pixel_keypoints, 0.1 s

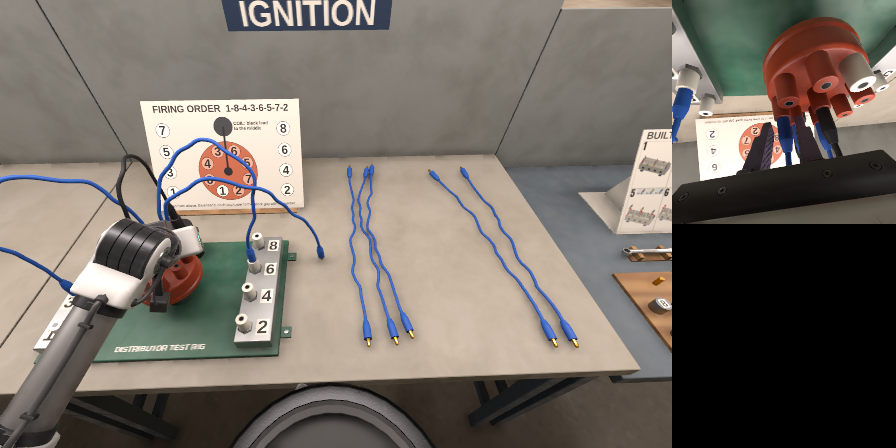R -311 47 601, -25 6 97, -93 27 -26, 28. Base. Head -2 47. Camera 633, 0 -68 -73

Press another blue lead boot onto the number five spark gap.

R325535499356529500331539500
